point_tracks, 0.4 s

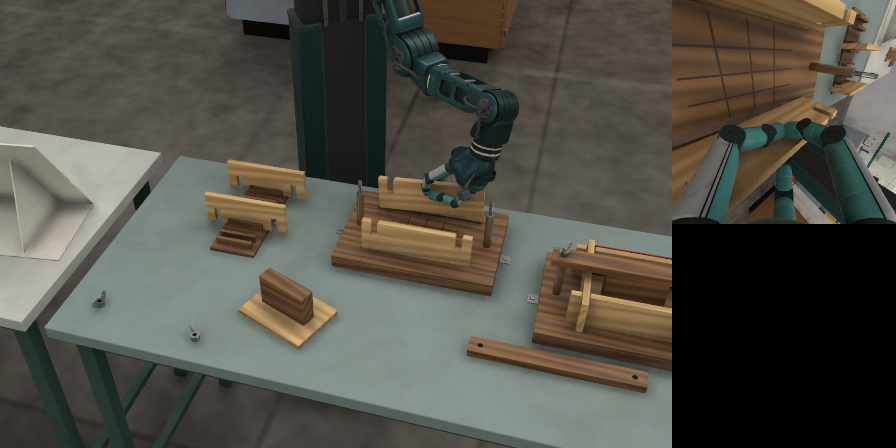R 200 -67 1690, -61 41 68, -48 -87 9, 5, tips 0 -7 148, 6 4 148, -16 9 153. Base. Camera 1133, -3 -77 -64
0: (472.0, 165.1, 1.609)
1: (433.2, 196.4, 1.689)
2: (427.3, 186.0, 1.691)
3: (0.000, -0.007, 0.148)
4: (0.006, 0.004, 0.148)
5: (-0.016, 0.009, 0.153)
base: (0.000, 0.000, 0.000)

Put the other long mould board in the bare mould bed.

0: (472.4, 168.5, 1.610)
1: (434.0, 200.1, 1.691)
2: (426.2, 185.5, 1.693)
3: (0.000, 0.009, 0.138)
4: (-0.016, -0.009, 0.129)
5: (0.018, -0.010, 0.127)
